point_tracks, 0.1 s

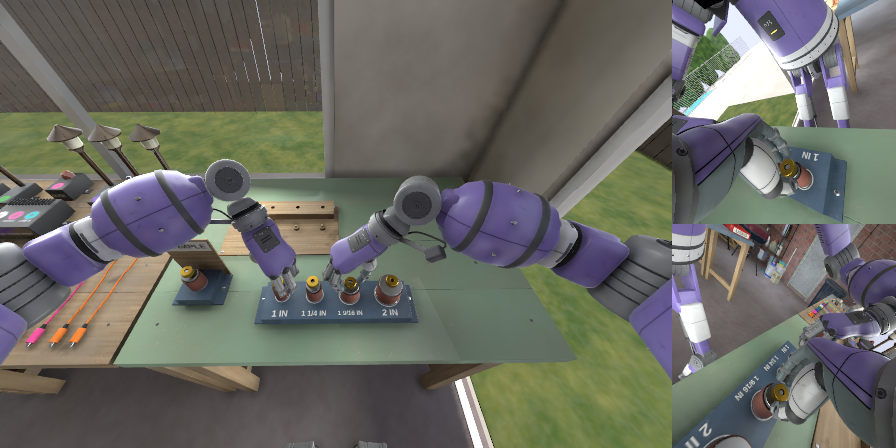R 30 121 472, -1 67 75, -97 18 -17, 31, tips 15 24 124, 24 69 125, 6 70 125, -10 40 66. L -123 121 473, 0 67 74, -70 -53 48, 31, tips 15 -24 125, 24 -69 126, 6 -70 126, -10 -40 66. Base. Head 0 48. Camera 528, 0 -67 -74
0: (353.0, 246.8, 0.383)
1: (360.6, 277.6, 0.477)
2: (337.5, 282.9, 0.468)
3: (0.015, 0.024, 0.124)
4: (0.024, 0.069, 0.125)
5: (0.006, 0.070, 0.125)
6: (-0.010, 0.040, 0.066)
10: (263.2, 246.8, 0.384)
11: (270.2, 272.8, 0.485)
12: (284.1, 288.5, 0.461)
13: (0.015, -0.024, 0.125)
14: (0.024, -0.069, 0.126)
15: (0.006, -0.070, 0.126)
16: (-0.010, -0.040, 0.066)
base: (0.000, 0.000, 0.000)
head: (-0.001, 0.837)

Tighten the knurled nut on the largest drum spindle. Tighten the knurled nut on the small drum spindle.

0: (353.1, 244.7, 0.379)
1: (360.9, 276.1, 0.472)
2: (337.5, 281.5, 0.464)
6: (-0.010, 0.040, 0.065)
10: (262.8, 245.8, 0.382)
11: (269.9, 272.0, 0.483)
12: (283.9, 287.9, 0.458)
13: (0.016, -0.024, 0.124)
14: (0.024, -0.069, 0.125)
16: (-0.010, -0.040, 0.065)
